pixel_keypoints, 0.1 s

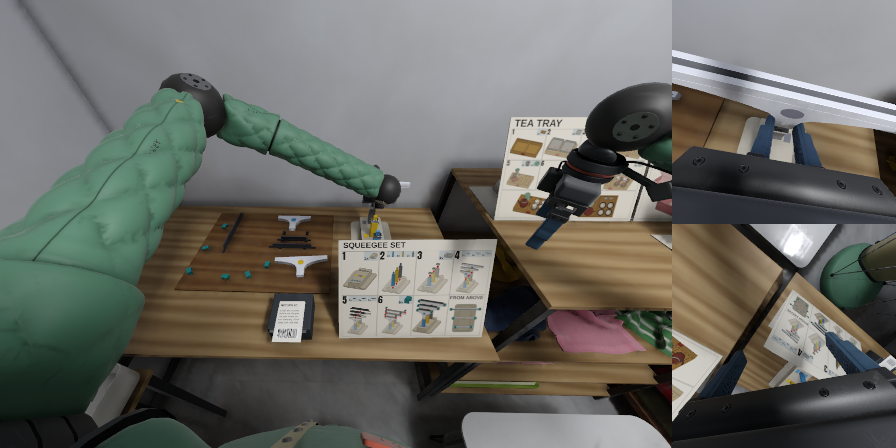R 418 4 459, 0 73 68, -66 51 -55, 110. L 149 -93 870, 1 4 100, 100 1 -1, 25. Base. Camera 700, 0 -73 -68

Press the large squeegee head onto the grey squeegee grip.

R745424500 L543455500540463500534463500 B500500500
